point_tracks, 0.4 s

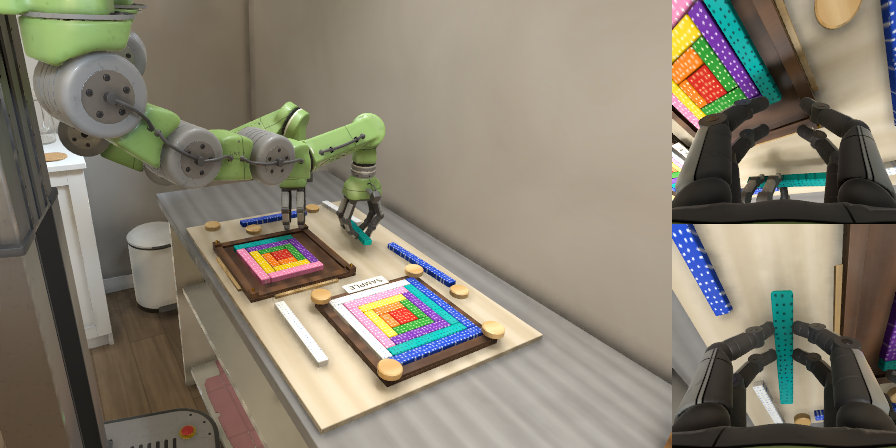R 59 15 1239, -5 90 43, -93 11 -34, 16, tips 18 -16 146, 18 16 146, -18 17 146, -18 -16 146. L -106 -7 1250, 1 96 28, -2 -28 96, 33, tips 18 25 147, 18 -25 147, -18 -25 146, -18 25 147. Base. Camera 594, 5 -91 -42
0: (361.3, 184.8, 1.188)
1: (364.5, 228.1, 1.245)
2: (351.4, 229.8, 1.232)
3: (0.018, -0.016, 0.146)
4: (0.018, 0.016, 0.146)
5: (-0.018, 0.017, 0.146)
6: (-0.018, -0.016, 0.146)
10: (292.1, 174.3, 1.216)
11: (294.3, 217.6, 1.275)
12: (293.0, 223.3, 1.224)
13: (0.018, 0.025, 0.147)
14: (0.018, -0.025, 0.147)
15: (-0.018, -0.025, 0.146)
16: (-0.018, 0.025, 0.147)
base: (0.000, 0.000, 0.000)

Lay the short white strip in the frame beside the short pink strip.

0: (361.0, 184.6, 1.188)
1: (361.6, 228.2, 1.242)
2: (353.8, 229.2, 1.235)
3: (0.018, -0.007, 0.142)
4: (0.018, 0.001, 0.140)
5: (-0.018, 0.002, 0.140)
6: (-0.018, -0.001, 0.140)
10: (322.9, 162.4, 1.308)
11: (327.5, 202.0, 1.373)
12: (316.9, 207.1, 1.331)
16: (-0.018, 0.024, 0.147)
